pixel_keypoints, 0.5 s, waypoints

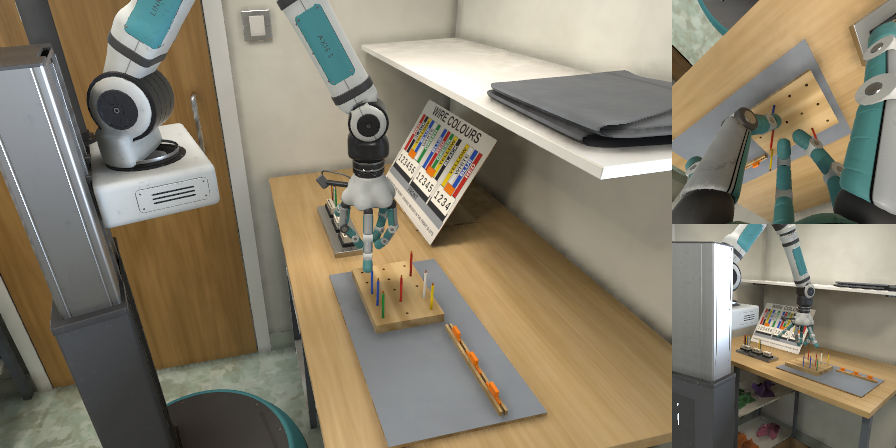R 67 33 951, 4 87 48, 97 -15 18, 22, tips 0 -19 147, 112 -36 129, 11 15 146, -11 16 147, -111 -36 131. Base. Camera 630, -4 -88 -48

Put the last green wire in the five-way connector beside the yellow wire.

R546489408534576412559570413t500500500i500500500m500500500r500500500l497499497
